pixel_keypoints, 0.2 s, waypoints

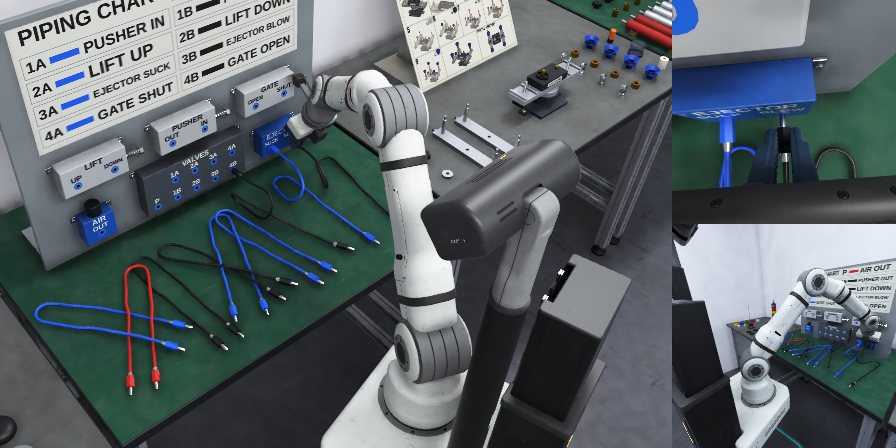R -91 -195 1845, -36 37 86, 75 -44 50, 11. Base. Camera 1222, 4 -72 -69

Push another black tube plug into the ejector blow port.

R475338502456376503463371500 B500500500
